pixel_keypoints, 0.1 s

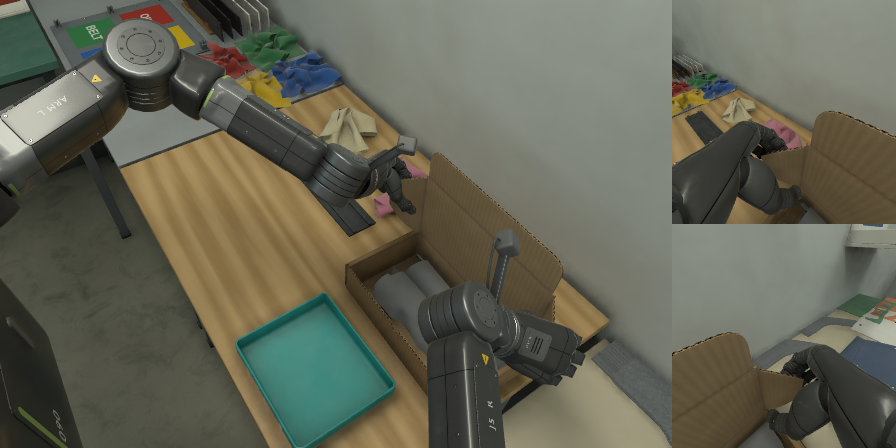R 288 154 733, 26 13 95, 89 35 -30, 44, tips 15 18 124, 21 76 125, 4 76 125, -13 77 122, -28 79 109. L 127 -51 907, 59 52 62, 2 75 -66, 44, tips 15 -17 125, 21 -76 126, 4 -76 125, -12 -77 122, -28 -79 109. Base. Camera 841, 0 -65 -76

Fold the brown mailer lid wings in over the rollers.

R711670499677646500721674500t500500500i500500500m500500500r500500500l500500500 L534395499573478498568436501t500500500i500500500m500500500r500500500l500500500 B500500500
